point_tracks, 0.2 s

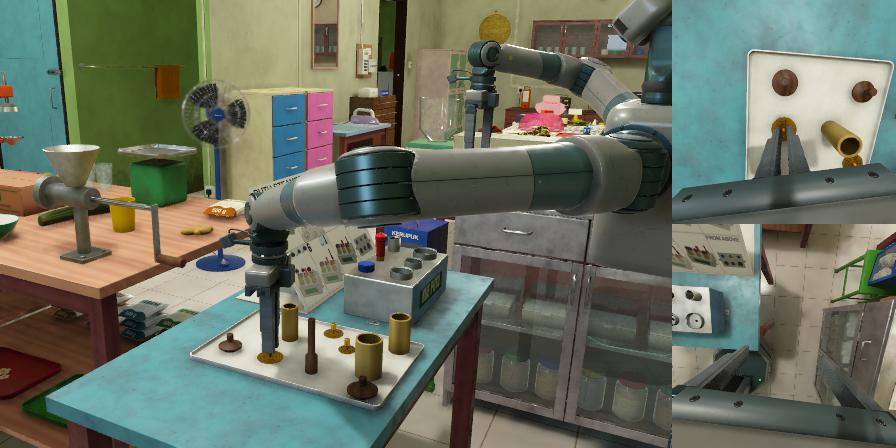R 393 -204 1654, -1 97 26, 53 -21 82, 128. L -125 227 1128, -2 97 26, 22 -25 94, 10. Base. Camera 550, 2 -96 -26
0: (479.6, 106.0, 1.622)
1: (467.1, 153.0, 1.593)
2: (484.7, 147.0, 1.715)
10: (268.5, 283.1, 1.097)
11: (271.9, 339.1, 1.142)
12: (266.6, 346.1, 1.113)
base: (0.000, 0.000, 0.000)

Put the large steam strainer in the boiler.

10: (269.8, 276.1, 1.094)
11: (272.8, 332.8, 1.138)
12: (268.1, 339.0, 1.112)
